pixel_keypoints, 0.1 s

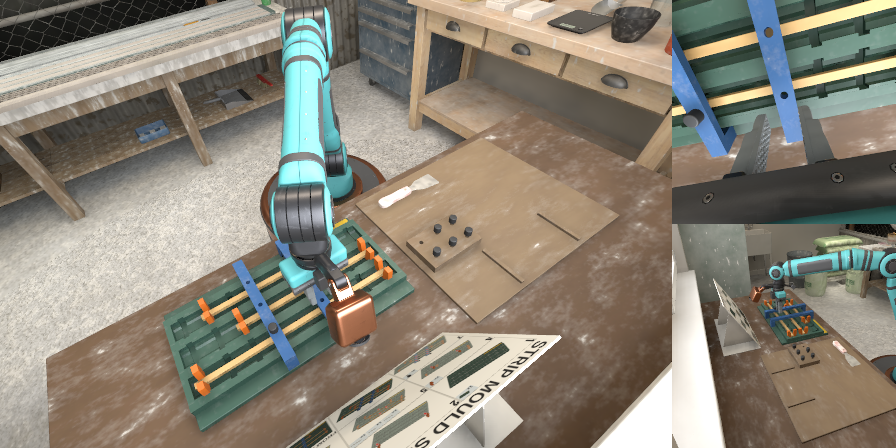R -30 134 675, 9 67 74, 84 -45 31, 30. Base. Camera 695, -9 -67 -74

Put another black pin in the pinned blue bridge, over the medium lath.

R517521540509586535530568534 B500500500
